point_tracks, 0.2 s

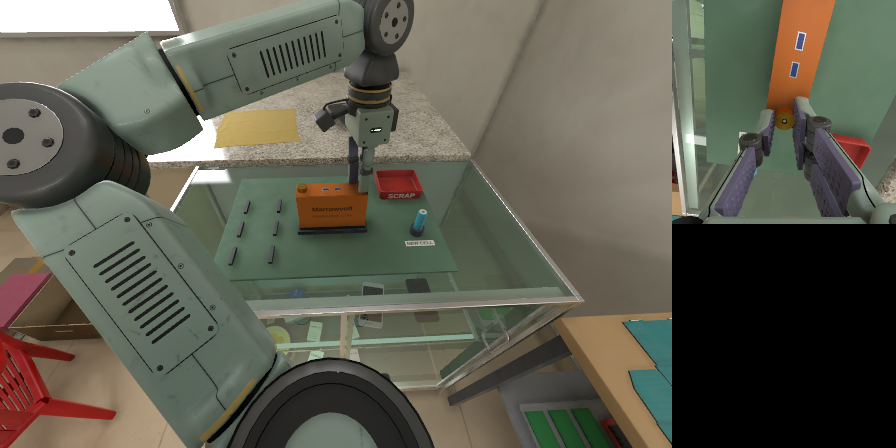R 50 -88 488, 0 69 73, -23 -71 67, 18. Base. Head -3 47. Camera 433, 0 -69 -73
0: (366.1, 117.5, 0.401)
1: (363.6, 184.1, 0.475)
2: (357.7, 172.8, 0.501)
base: (0.000, 0.000, 0.000)
head: (-0.045, 0.813)

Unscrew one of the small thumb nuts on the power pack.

0: (366.1, 117.5, 0.401)
1: (363.4, 183.6, 0.477)
2: (357.9, 173.2, 0.500)
head: (-0.046, 0.811)
